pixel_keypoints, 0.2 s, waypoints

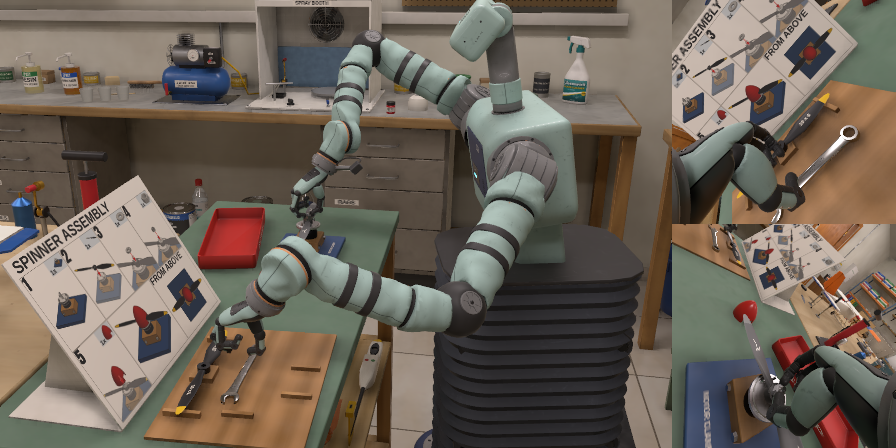R -67 -15 1675, 1 93 37, -91 17 -39, 4, tips 14 26 90, 16 49 92, 5 37 56. L -159 216 1195, 0 93 37, 98 7 -18, 14, tips 14 -20 91, 14 -58 91, 5 -37 62. Base. Camera 683, -1 -93 -36

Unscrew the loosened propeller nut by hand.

R468416500472488501468491499t501507497i501491495m500500498 L399597500415695500392692500t500500500i501499501m500500500 B500500500
